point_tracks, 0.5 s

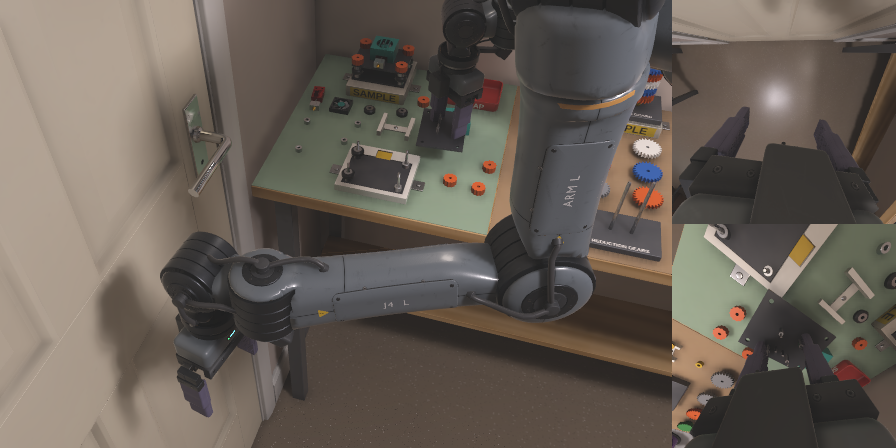R 206 -187 1251, 0 68 73, -54 -61 58, 50. L -145 196 893, 0 69 72, 47 -64 61, 94. Base. Camera 852, 0 -69 -72
0: (455.8, 65.0, 1.164)
1: (459.7, 131.2, 1.231)
2: (435.5, 111.0, 1.272)
10: (211.6, 318.8, 0.806)
11: (247.9, 340.4, 0.928)
12: (197.9, 407.8, 0.859)
base: (0.000, 0.000, 0.000)

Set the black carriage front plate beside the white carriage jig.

0: (465.7, 88.5, 1.187)
1: (469.3, 149.6, 1.259)
2: (444.6, 134.7, 1.289)
10: (211.5, 318.6, 0.806)
11: (247.7, 340.2, 0.928)
12: (197.7, 407.6, 0.859)
